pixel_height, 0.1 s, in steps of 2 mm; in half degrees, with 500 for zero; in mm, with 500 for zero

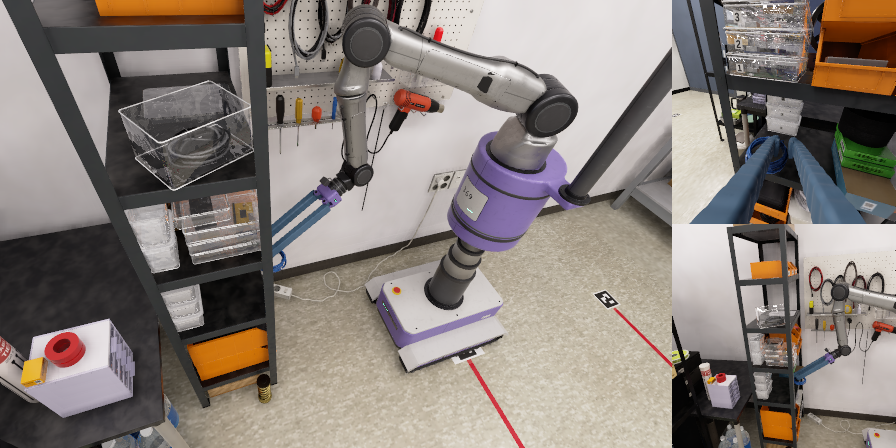R -144 972 798, -72 50 -48, -53 4 85, 21. Camera 1119, 7 72 69, 99 -10 0

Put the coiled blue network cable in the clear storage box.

R271234097496499499479
